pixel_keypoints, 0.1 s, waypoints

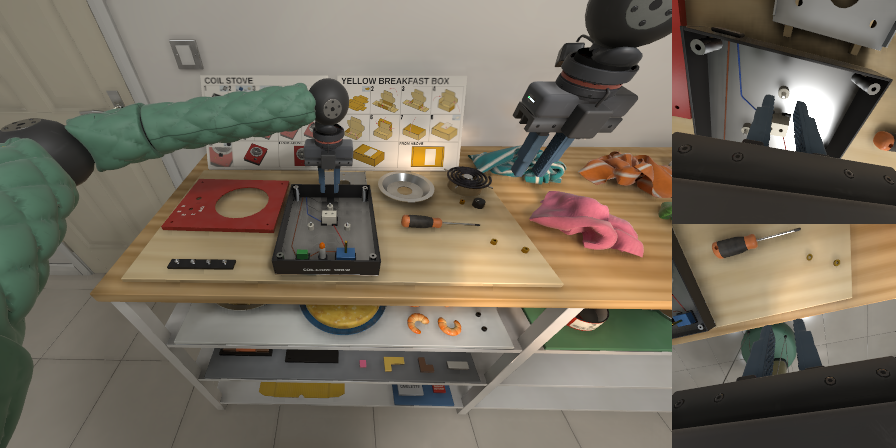R 307 -90 422, 0 65 76, 100 1 -1, 23. L -17 -95 690, 0 75 66, 100 1 -1, 23. Base. Camera 476, 0 -75 -66

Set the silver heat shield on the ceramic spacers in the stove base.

R745297500 L489350522499418520480418520 B500500501
